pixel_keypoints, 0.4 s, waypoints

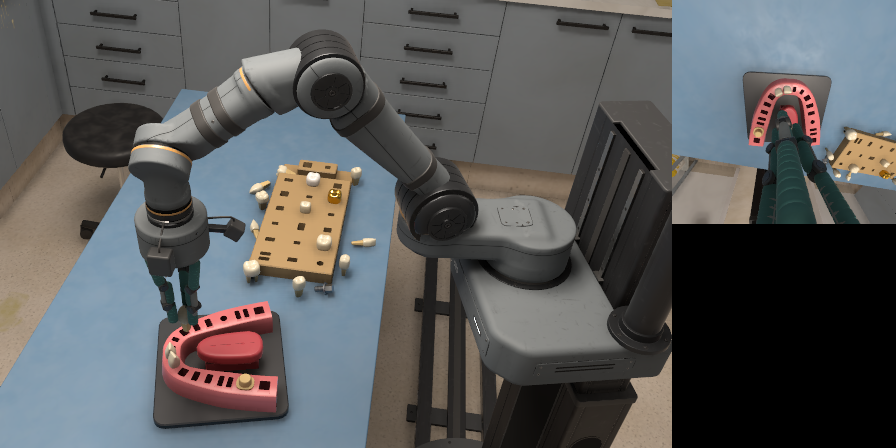R -238 137 1137, -4 76 64, -81 -40 43, 21. Base. Camera 1869, 5 -77 -64

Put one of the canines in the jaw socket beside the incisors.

R338607523349691525339681517
